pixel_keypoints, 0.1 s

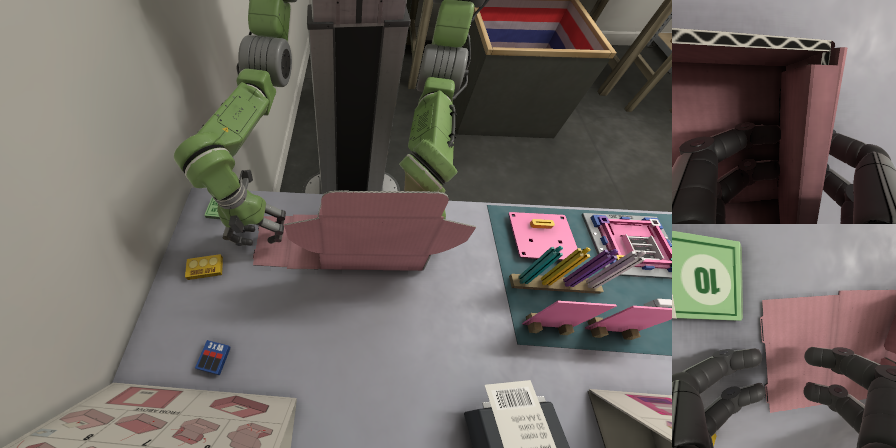R -168 29 754, 20 54 82, 98 -10 -18, 36, tips 18 -26 130, 18 26 130, -18 26 130, -18 -26 131. L 190 45 757, 14 55 82, 99 -6 -12, 5, tips 17 11 129, 18 -10 128, -18 -10 128, -18 11 129. Base. Camera 661, -1 -55 -84

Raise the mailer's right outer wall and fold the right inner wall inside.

R405473501414521501440517500t500500501i500500500m500501500r500500500 L580486514584529511576530511t501484490i500525484m500525483r500474481 B500500500
